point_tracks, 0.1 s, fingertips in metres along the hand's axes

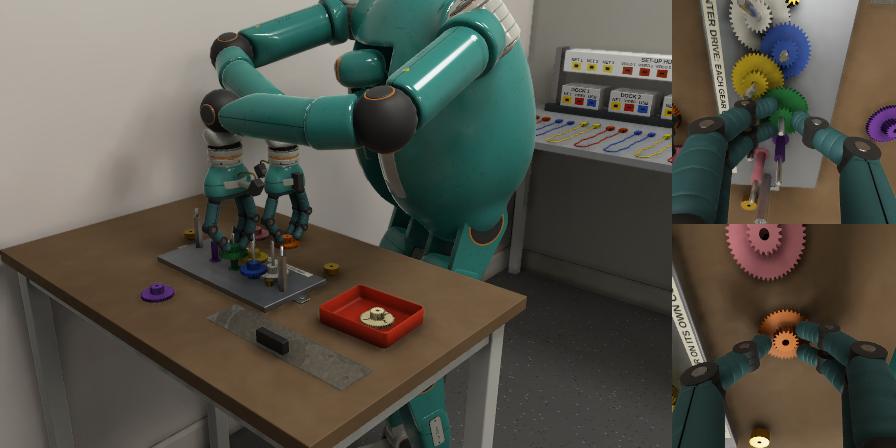R -99 19 1320, 1 93 36, 67 -27 69, 21, tips 0 -20 146, 12 19 147, -12 19 147. L -184 33 1176, 1 94 35, -67 27 -69, 10, tips 0 14 145, 12 -13 147, -12 -13 146. Base. Camera 506, 0 -94 -35
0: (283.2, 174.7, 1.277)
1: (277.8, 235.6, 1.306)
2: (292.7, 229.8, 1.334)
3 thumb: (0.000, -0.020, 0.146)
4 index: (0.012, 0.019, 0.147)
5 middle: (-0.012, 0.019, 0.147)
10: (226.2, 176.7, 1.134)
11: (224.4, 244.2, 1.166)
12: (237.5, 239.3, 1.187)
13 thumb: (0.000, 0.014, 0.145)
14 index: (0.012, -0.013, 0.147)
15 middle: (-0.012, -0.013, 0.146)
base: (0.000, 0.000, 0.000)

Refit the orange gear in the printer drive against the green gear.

0: (283.2, 174.6, 1.277)
1: (277.7, 235.6, 1.306)
2: (292.7, 229.7, 1.334)
10: (226.4, 178.9, 1.136)
11: (226.7, 245.5, 1.171)
12: (235.5, 242.2, 1.185)
13 thumb: (0.000, 0.004, 0.141)
14 index: (0.012, -0.004, 0.144)
15 middle: (-0.012, -0.005, 0.143)
